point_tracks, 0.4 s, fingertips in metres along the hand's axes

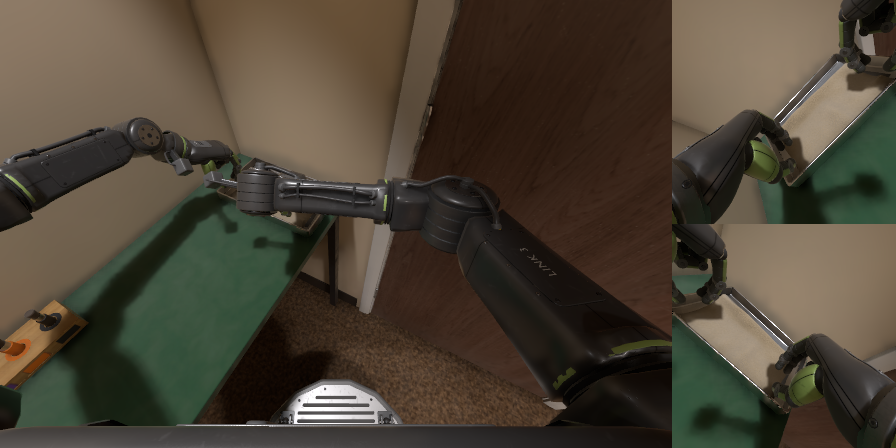R -108 -42 640, -1 50 87, 27 -83 48, 19, tips 15 30 124, 24 63 126, 6 64 125, -10 40 66, -22 39 59. L -276 -115 698, 5 53 84, -66 65 -37, 18, tips 15 -30 124, 23 -63 126, 6 -63 125, -10 -40 66, -22 -39 60. Base. Head 0 52. Camera 553, 0 -61 -79
0: (281.6, 171.7, 0.536)
1: (286.7, 211.9, 0.631)
2: (292.4, 198.8, 0.650)
3 thumb: (0.015, 0.030, 0.124)
4 index: (0.024, 0.063, 0.126)
5 middle: (0.006, 0.064, 0.125)
6 ring: (-0.010, 0.040, 0.066)
7 little: (-0.022, 0.039, 0.059)
10: (207.4, 142.2, 0.597)
11: (222.3, 183.1, 0.691)
12: (234.2, 174.4, 0.705)
13 thumb: (0.015, -0.030, 0.124)
14 index: (0.023, -0.063, 0.126)
15 middle: (0.006, -0.063, 0.125)
16 ring: (-0.010, -0.040, 0.066)
17 little: (-0.022, -0.039, 0.060)
base: (0.000, 0.000, 0.000)
head: (0.001, 0.906)

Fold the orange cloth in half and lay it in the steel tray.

0: (275.4, 153.7, 0.495)
1: (281.9, 199.6, 0.589)
2: (288.1, 186.1, 0.608)
3 thumb: (0.015, 0.029, 0.124)
7 little: (-0.021, 0.039, 0.059)
10: (197.1, 124.1, 0.557)
11: (214.4, 170.2, 0.651)
12: (227.2, 161.3, 0.665)
14 index: (0.023, -0.064, 0.125)
15 middle: (0.006, -0.064, 0.126)
16 ring: (-0.010, -0.040, 0.065)
17 little: (-0.021, -0.039, 0.060)
head: (-0.001, 0.905)
